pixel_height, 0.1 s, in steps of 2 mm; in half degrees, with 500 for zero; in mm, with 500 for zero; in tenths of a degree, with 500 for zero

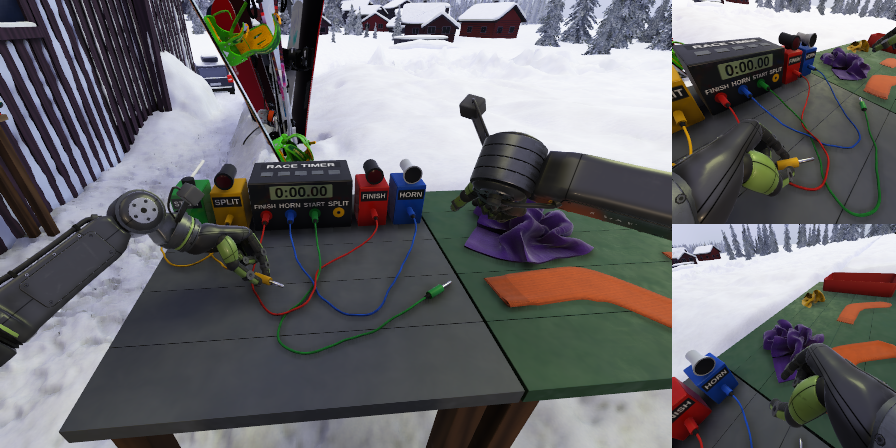R 239 279 508, -25 76 60, 93 1 37, 19, tips 15 23 124, 15 70 125, 7 44 74, -10 40 66, -21 39 60. L -140 395 443, 56 77 -31, -37 -10 -92, 2, tips 15 -36 123, 16 -60 124, 7 -45 62, -10 -43 56, -22 -42 51. Base. Camera 1218, 0 54 84, 100 0 0

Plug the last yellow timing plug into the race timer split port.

R467203469t500500500i500500500m500500499r500500500l500500500 L258270415497481501498t501490497i501510497m500500501r500500501l500500500 B500500500
